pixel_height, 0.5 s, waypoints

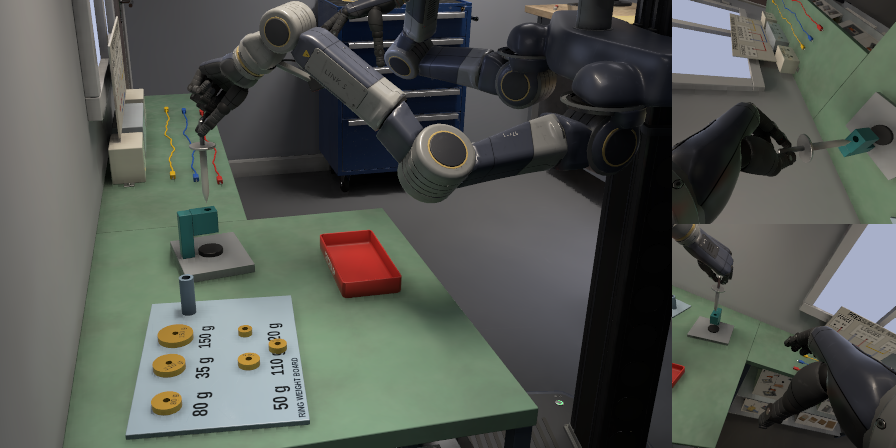R 31 270 1484, -19 95 -24, -98 -21 -6, 96, tips 15 -12 123, 21 106 124, 4 106 125, -13 107 122, -28 104 102. L -222 335 1200, -58 78 -22, 36 0 -93, 0, tips 16 -37 125, 16 -56 126, 7 -44 69, -10 -41 61, -22 -40 56. Base. Camera 583, 0 39 92, 100 0 0

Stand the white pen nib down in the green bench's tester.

R351054314500500500500 L202130241503500502500t501495499i501505498m500500501r500501501l500501500 B500500500
